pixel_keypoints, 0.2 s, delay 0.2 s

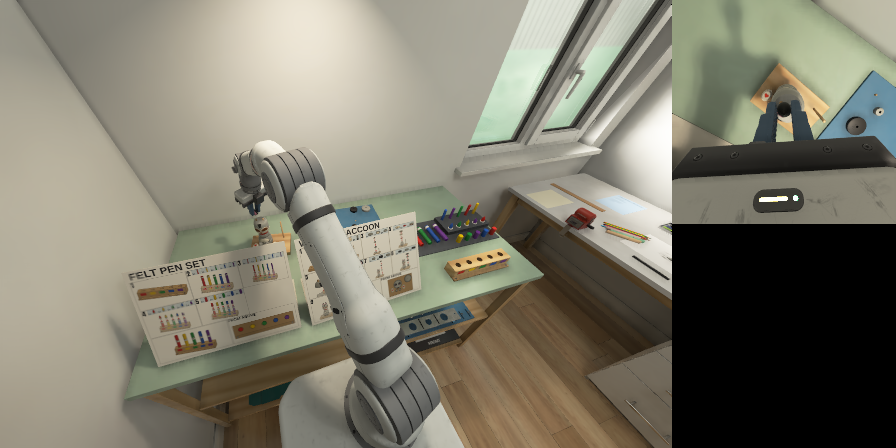R -317 -53 873, -19 60 77, 62 -54 57, 17. Base. Camera 755, 0 -73 -68

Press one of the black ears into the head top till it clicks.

R415451511415485513420481506
